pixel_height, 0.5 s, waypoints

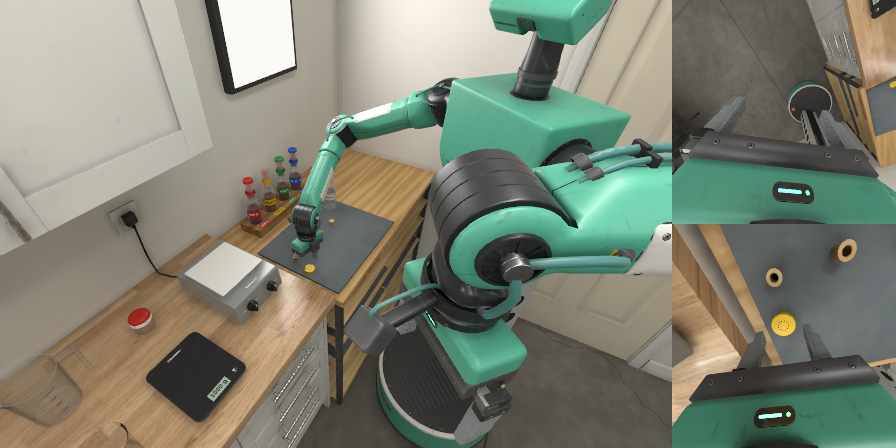R -107 873 848, 0 100 -1, 64 0 77, 56. L 101 343 171, 0 100 0, -30 0 95, 110. Base. Camera 932, -1 64 77, 100 1 0

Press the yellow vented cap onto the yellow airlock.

R308265033501500500500 L432370589500500500500 B500500500
